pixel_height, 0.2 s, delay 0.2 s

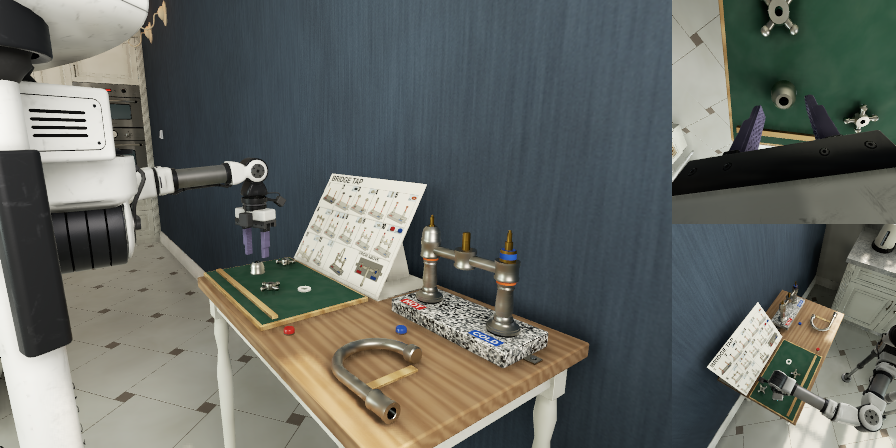R -222 299 1075, 0 100 -1, 83 0 -56, 53. Base. Camera 372, 0 20 98, 100 1 0

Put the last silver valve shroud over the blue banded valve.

R256254063500499500500
